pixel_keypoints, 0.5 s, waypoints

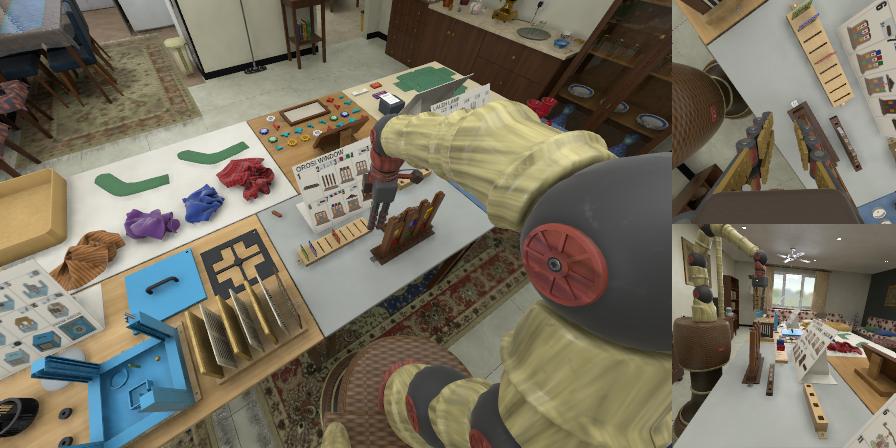R 112 -15 735, 0 58 81, -5 -81 58, 28. Base. Camera 915, 0 -58 -81

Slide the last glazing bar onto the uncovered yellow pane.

R544448500 B495519487
